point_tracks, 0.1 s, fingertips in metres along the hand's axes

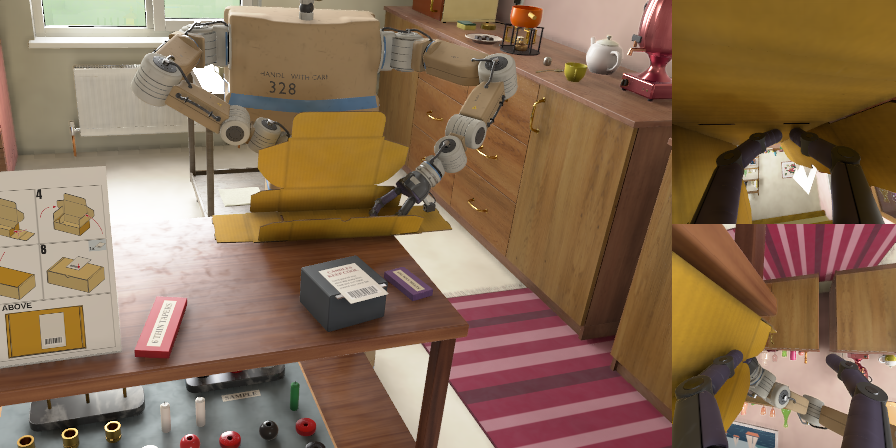R 37 -115 1663, 89 39 25, -5 -45 89, 97, tips 0 -57 147, 0 57 147. L 93 -7 1565, -74 66 -10, 46 40 -80, 7, tips 0 14 145, 0 -10 145. Base. Camera 1497, 6 -89 -44
0: (306.2, 155.5, 1.633)
1: (352.1, 185.6, 1.611)
2: (348.6, 166.8, 1.716)
3 thumb: (0.000, -0.057, 0.147)
4 index: (0.000, 0.057, 0.147)
10: (413.5, 185.9, 1.576)
11: (378.3, 222.5, 1.554)
12: (372.3, 217.8, 1.576)
13 thumb: (0.000, 0.014, 0.145)
14 index: (0.000, -0.010, 0.145)
base: (0.000, 0.000, 0.000)

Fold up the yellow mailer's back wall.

0: (309.3, 160.9, 1.621)
1: (355.6, 191.8, 1.595)
2: (351.8, 172.1, 1.705)
3 thumb: (0.000, -0.062, 0.146)
4 index: (0.000, 0.058, 0.147)
10: (412.6, 189.3, 1.583)
11: (378.5, 227.1, 1.560)
12: (370.8, 220.7, 1.588)
13 thumb: (0.000, 0.016, 0.147)
14 index: (0.000, -0.016, 0.147)
